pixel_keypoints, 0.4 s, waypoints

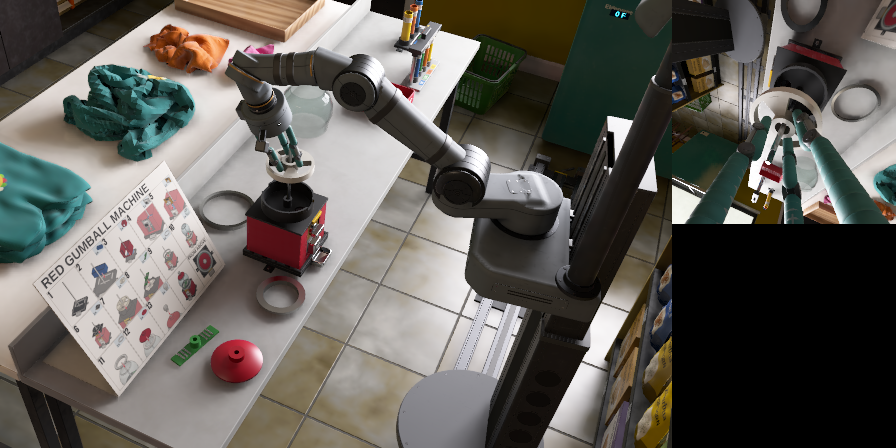R -113 -153 1726, 23 54 81, -78 60 -18, 39. Base. Camera 1362, 8 -73 -68

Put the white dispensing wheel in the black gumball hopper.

R437391529459427527442446527 B500500500
